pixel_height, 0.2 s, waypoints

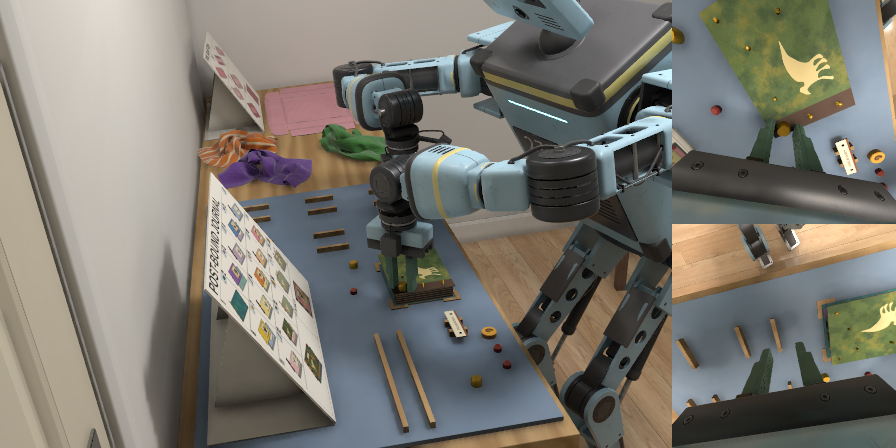R 86 660 1406, 0 100 0, 14 0 -99, 32. L 58 710 1172, 0 100 -1, 85 0 -52, 26. Base. Camera 763, -4 44 90, 100 9 0

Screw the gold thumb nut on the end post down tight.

R405203103500499500500 L402282052500441501500 B500500500
